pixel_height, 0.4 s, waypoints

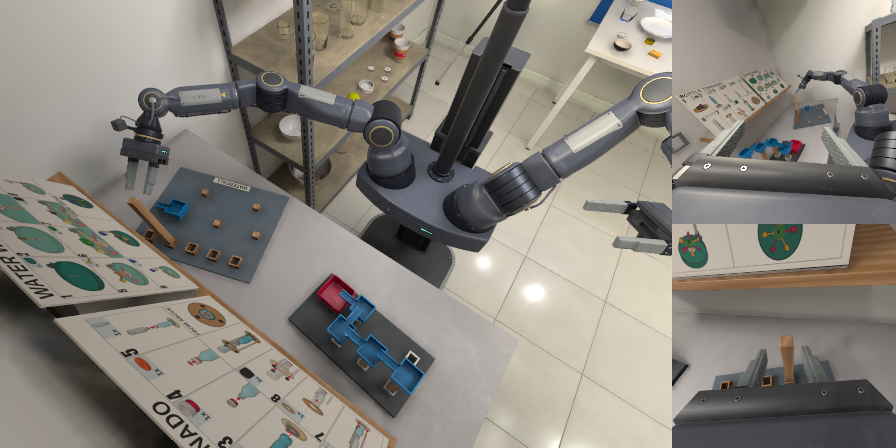R -491 769 562, -20 57 -80, -94 11 31, 48. L 529 546 343, -99 7 13, 15 39 91, 110. Base. Camera 1021, 3 86 51, 100 -4 0

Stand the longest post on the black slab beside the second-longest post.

R136206214500500500500 L605222475500500500500 B500500500
